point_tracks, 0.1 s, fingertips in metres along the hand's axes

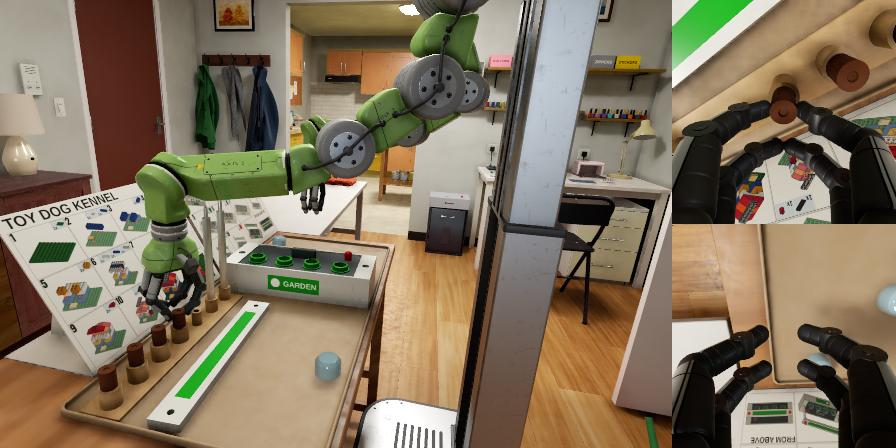R -76 -52 1293, -4 96 29, -25 27 -93, 24, tips 18 -20 146, 18 20 147, -18 20 147, -18 -20 146. L -312 160 748, -10 93 35, -71 18 -68, 18, tips 19 16 146, 18 -18 146, -18 -7 143, -18 8 143. Base. Camera 453, 3 -96 -29
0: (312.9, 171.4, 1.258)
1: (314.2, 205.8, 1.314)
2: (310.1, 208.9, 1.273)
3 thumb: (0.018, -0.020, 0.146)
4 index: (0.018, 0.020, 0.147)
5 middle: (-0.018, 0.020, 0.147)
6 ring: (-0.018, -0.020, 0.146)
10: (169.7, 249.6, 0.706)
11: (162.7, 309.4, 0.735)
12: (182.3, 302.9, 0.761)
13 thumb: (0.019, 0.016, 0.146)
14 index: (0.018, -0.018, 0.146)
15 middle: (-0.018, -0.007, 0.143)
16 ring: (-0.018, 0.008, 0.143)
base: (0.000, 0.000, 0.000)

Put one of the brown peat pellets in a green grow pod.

0: (313.1, 171.4, 1.259)
1: (314.3, 205.8, 1.314)
2: (310.2, 208.9, 1.273)
3 thumb: (0.018, -0.019, 0.147)
4 index: (0.018, 0.019, 0.147)
6 ring: (-0.018, -0.019, 0.146)
10: (169.6, 247.5, 0.704)
11: (166.6, 306.2, 0.739)
12: (178.5, 302.4, 0.754)
13 thumb: (0.019, 0.008, 0.144)
14 index: (0.018, -0.004, 0.141)
15 middle: (-0.018, -0.003, 0.141)
16 ring: (-0.018, 0.004, 0.142)
